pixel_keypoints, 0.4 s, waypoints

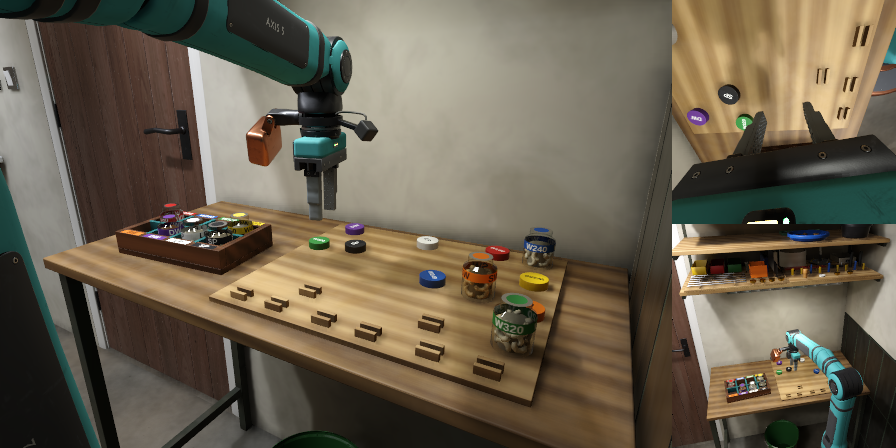R -22 -28 730, 2 95 32, -36 30 -88, 52. Camera 331, -2 -95 -31

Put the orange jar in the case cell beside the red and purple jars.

R583371412584478420576498412
